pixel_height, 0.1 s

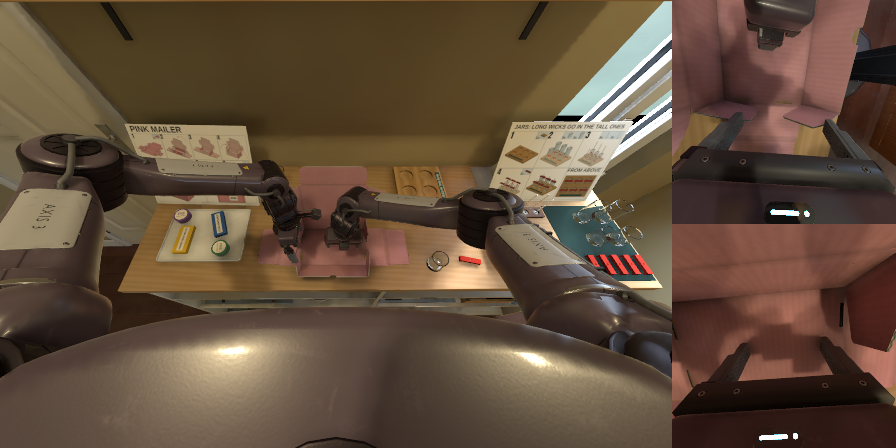R 26 747 342, 0 99 14, 100 0 0, 96. L -130 673 311, 7 99 -9, 0 -9 -100, 109. Base. Head 0 60. Camera 763, 0 87 50, 100 0 0

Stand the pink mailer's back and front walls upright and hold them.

R342242026498500498460 L296239086505500500501 B500500500 E501500
